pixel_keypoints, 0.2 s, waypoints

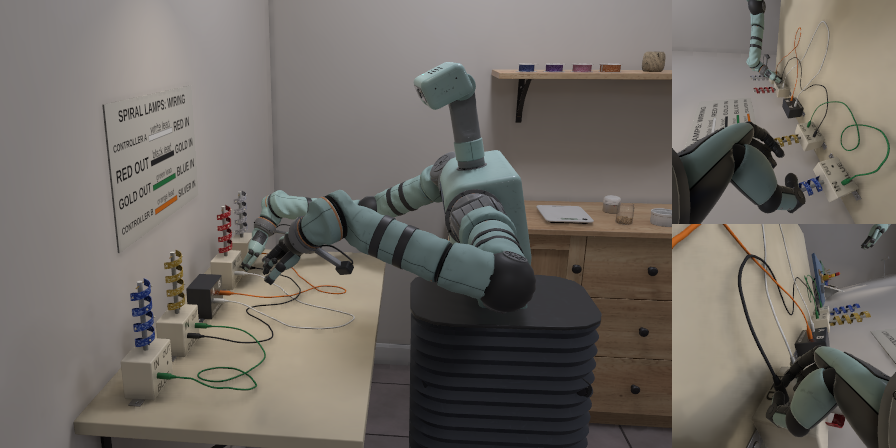R -252 127 1782, -48 82 30, -11 28 -95, 3, tips 15 27 90, 16 47 91, 6 37 56. L -131 98 1150, -68 73 9, 18 28 -94, 15, tips 14 -20 91, 14 -59 91, 5 -36 62. Base. Camera 659, 0 -96 -28

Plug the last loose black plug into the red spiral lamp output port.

R428514500410565498409567503t500504499i501496498m500500499 L472507501428584501426574501t500501500i500499501m501500500 B500501500
